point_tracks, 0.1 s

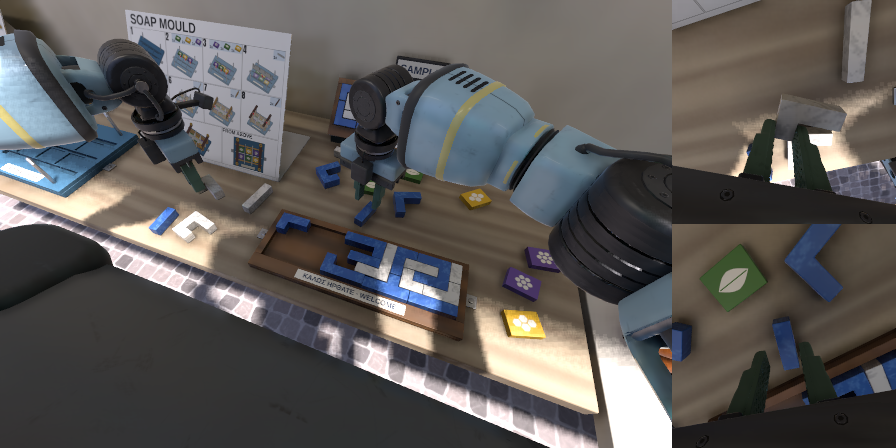R 65 -53 551, 0 60 80, 79 49 -37, 30. L -284 -86 547, 0 60 80, 66 61 -45, 18. Base. Head 21 53. Camera 1326, 0 -60 -80
0: (373.6, 147.9, 0.455)
1: (356.8, 191.2, 0.560)
2: (377.5, 202.5, 0.541)
10: (164.0, 128.2, 0.450)
11: (198.0, 185.7, 0.538)
12: (189.9, 175.4, 0.555)
base: (0.000, 0.000, 0.000)
head: (0.366, 0.926)

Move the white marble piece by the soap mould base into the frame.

0: (373.5, 148.0, 0.455)
1: (356.8, 191.2, 0.560)
2: (377.5, 202.5, 0.541)
10: (191.2, 138.5, 0.434)
11: (222.3, 194.1, 0.524)
12: (212.9, 187.1, 0.536)
